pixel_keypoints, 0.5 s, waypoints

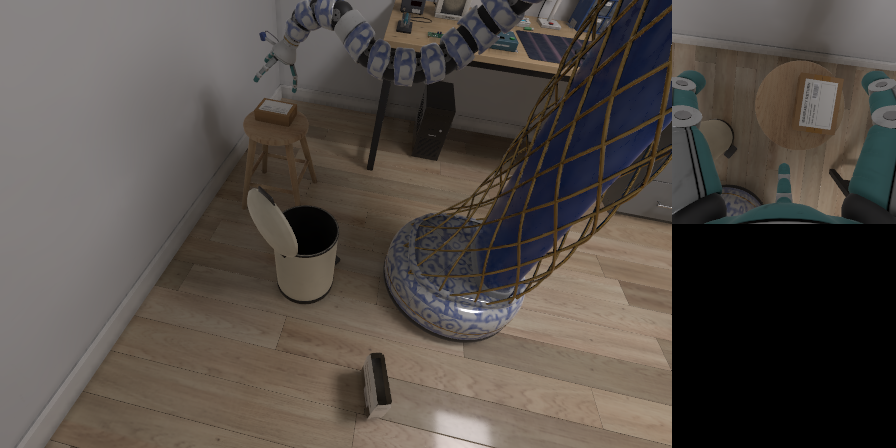R -245 -567 1241, -54 50 67, 50 -45 74, 142, tips 0 -93 140, 80 47 140, -80 47 140. Camera 1249, 8 -66 -75

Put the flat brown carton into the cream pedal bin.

R437191515422251536454237507t500500500i500500500m500500500
